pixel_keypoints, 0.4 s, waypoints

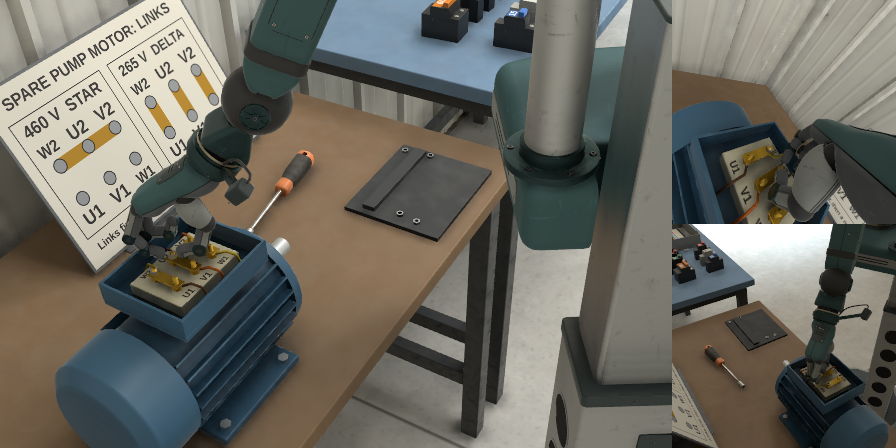R -194 40 1012, 2 81 58, -100 -4 9, 4, tips 18 34 105, 20 61 108, 6 44 71. Base. Camera 868, -6 -77 -64

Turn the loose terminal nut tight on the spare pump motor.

R324422500345550500330548500t493505500i506493499m500500500
